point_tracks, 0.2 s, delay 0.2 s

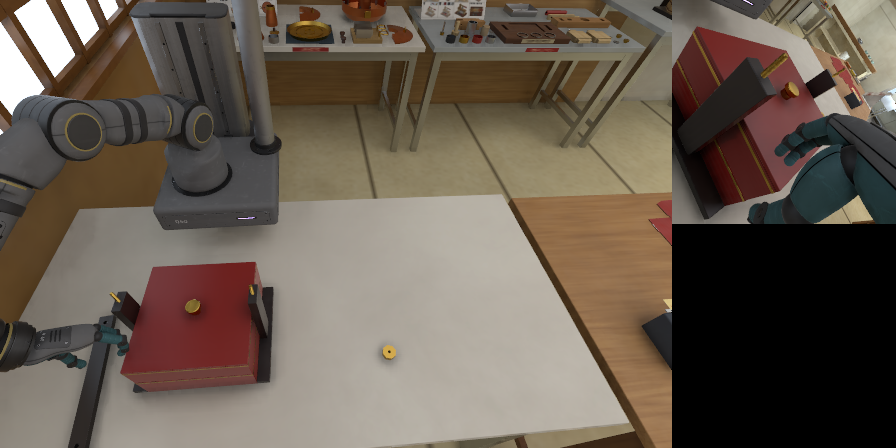R -401 224 569, 2 68 73, 91 -32 27, 48, tips 13 9 104, 20 70 105, 6 70 105. Base. Camera 754, 4 -64 -77
0: (54.9, 321.4, 0.482)
1: (77.2, 363.0, 0.560)
2: (121.3, 346.0, 0.579)
3: (0.013, 0.009, 0.104)
4: (0.020, 0.070, 0.105)
5: (0.006, 0.070, 0.105)
base: (0.000, 0.000, 0.000)

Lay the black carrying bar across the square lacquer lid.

0: (43.9, 346.0, 0.549)
1: (63.5, 373.0, 0.634)
2: (103.2, 364.4, 0.647)
3: (0.013, 0.008, 0.105)
